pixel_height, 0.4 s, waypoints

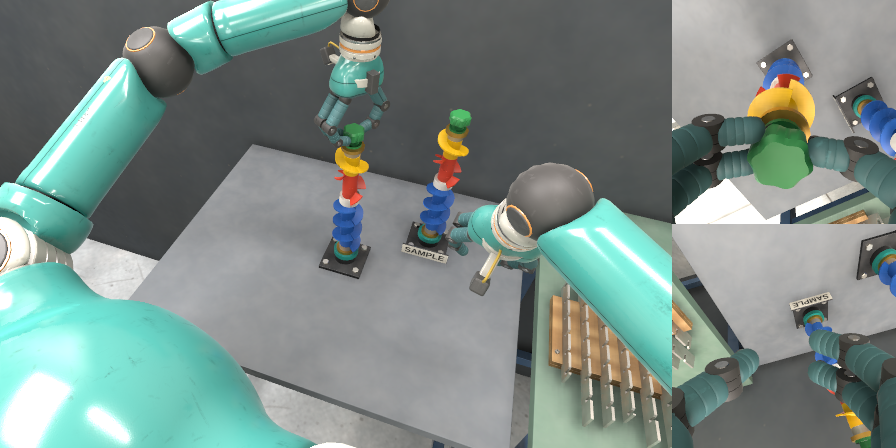R 223 483 416, 9 87 49, -88 -17 45, 33, tips 0 -25 145, 12 25 147, -12 24 146. L 41 449 632, -1 100 0, 81 1 59, 25, tips 0 21 129, 12 -19 130, -12 -22 131. Base. Camera 763, 2 72 69, 100 -3 0

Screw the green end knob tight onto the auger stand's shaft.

R483249280500500500501t500500500i500500500m500499500 L353137314500502500508t500504500i500496501m500496501 B500500500
